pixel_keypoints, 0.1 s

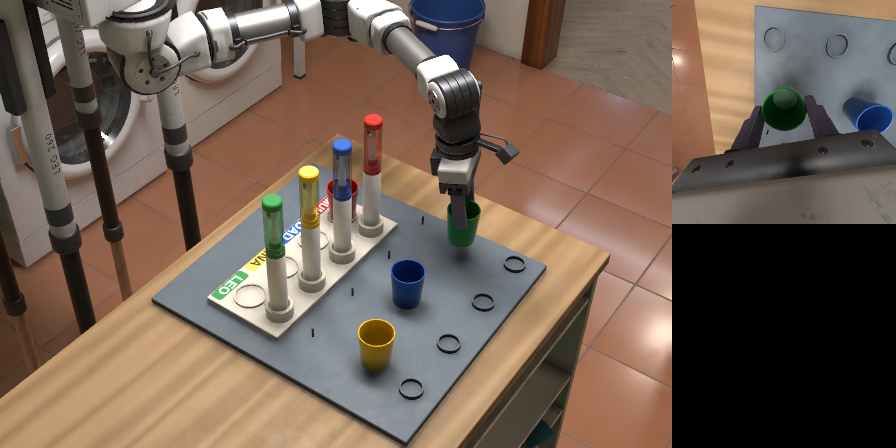R 213 -24 1598, 15 77 62, -29 63 -72, 55. Base. Camera 1151, -1 -75 -66

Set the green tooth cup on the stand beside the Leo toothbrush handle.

R621344474631418474622457476 B500500500
